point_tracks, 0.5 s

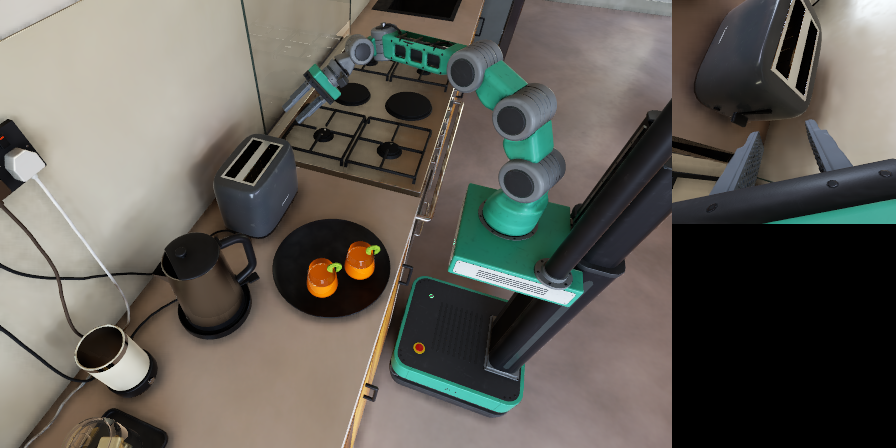R -128 -336 1153, -74 62 26, -55 -34 -76, 52. Camera 913, 0 -64 -77
0: (321.8, 83.7, 1.122)
1: (300.0, 118.5, 1.180)
2: (284.9, 104.9, 1.125)

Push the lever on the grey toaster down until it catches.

0: (324.2, 76.4, 1.112)
1: (305.2, 115.2, 1.178)
2: (284.3, 95.8, 1.099)
